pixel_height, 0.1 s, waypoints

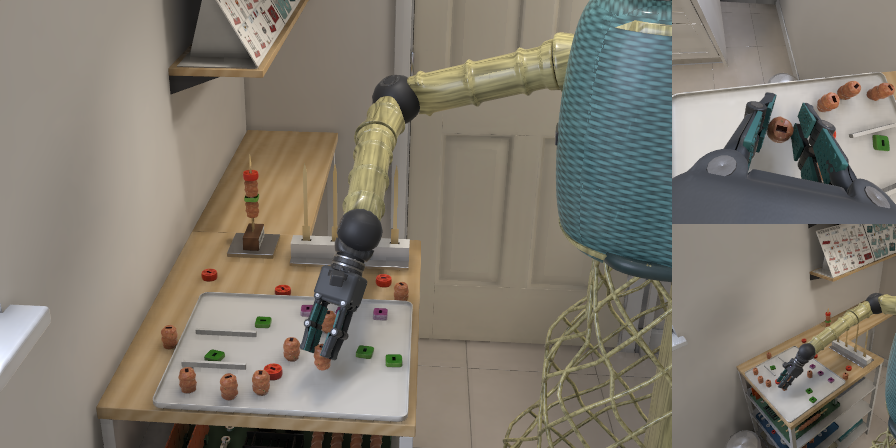R -33 952 1464, -33 78 -53, -86 -1 52, 32. Base. Camera 1049, 0 43 90, 100 0 0

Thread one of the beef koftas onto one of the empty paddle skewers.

R322331114500503499491 B500500500
